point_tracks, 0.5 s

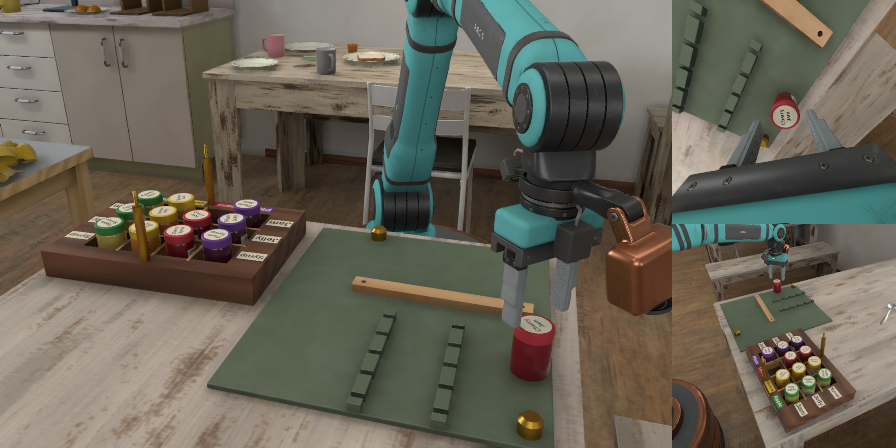R 222 91 682, 1 91 42, 89 -20 41, 60. Camera 467, -1 -91 -42
0: (550.8, 205.4, 0.631)
1: (507.6, 314.4, 0.666)
2: (562.6, 296.2, 0.698)

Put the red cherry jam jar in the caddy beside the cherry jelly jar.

0: (547.8, 233.4, 0.646)
1: (505.8, 338.7, 0.680)
2: (559.8, 319.8, 0.712)
